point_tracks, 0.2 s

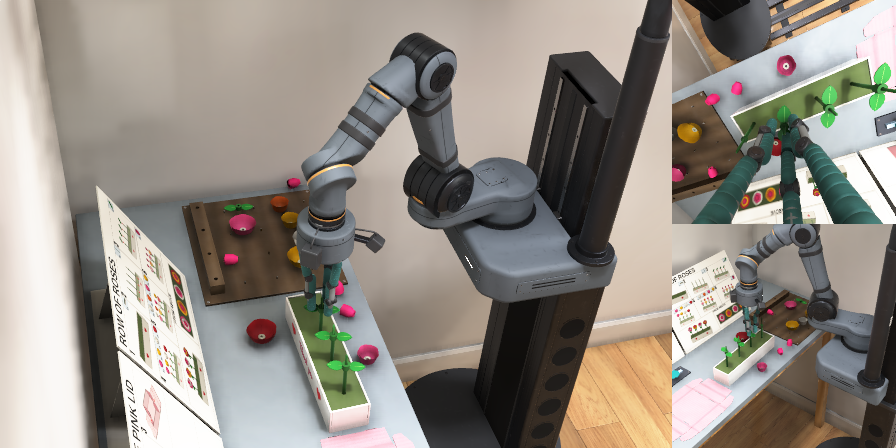R -26 145 1718, -5 77 64, 59 54 -60, 22. Base. Camera 1332, 5 -77 -63
0: (323.7, 253.1, 1.642)
1: (314.4, 295.2, 1.731)
2: (327.9, 308.8, 1.706)
base: (0.000, 0.000, 0.000)

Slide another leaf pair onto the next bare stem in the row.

0: (323.9, 248.3, 1.635)
1: (314.6, 290.9, 1.724)
2: (328.1, 304.4, 1.699)
